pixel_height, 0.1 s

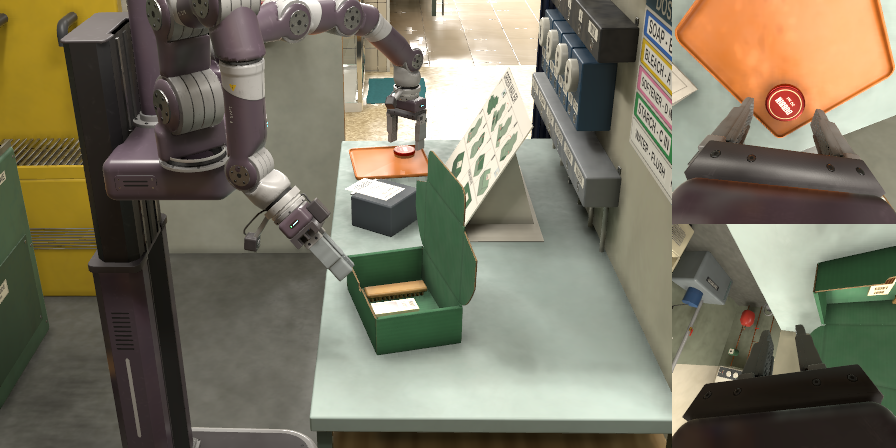R -11 716 1285, 66 70 -27, 6 31 95, 33. L 160 866 2237, -1 100 0, -74 -1 68, 81. Base. Camera 909, -1 44 90, 100 3 0

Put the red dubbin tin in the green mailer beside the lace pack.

R342267193500500500500 L405145026501500500500 B500500500
